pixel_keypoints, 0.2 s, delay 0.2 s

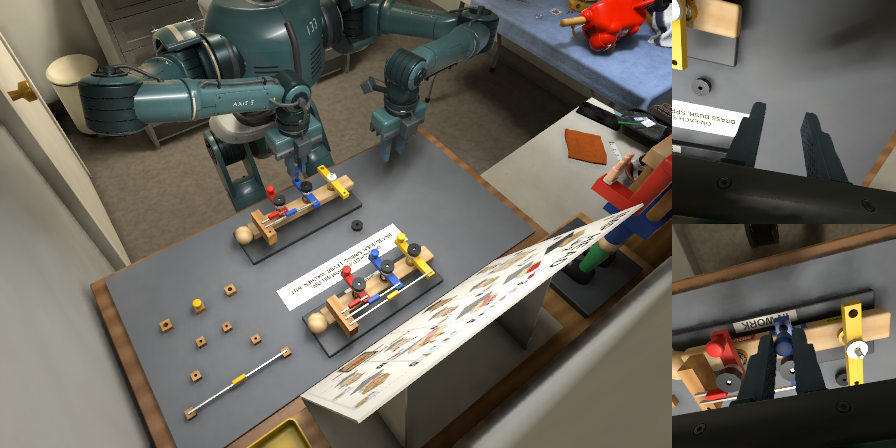R -89 -124 973, -2 59 80, 82 -45 35, 16. L 127 -162 969, -1 60 80, 82 -45 35, 33. Base. Camera 1699, 2 -59 -80

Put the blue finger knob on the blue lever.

R457361511456424513463419507 L562326500 B500500500
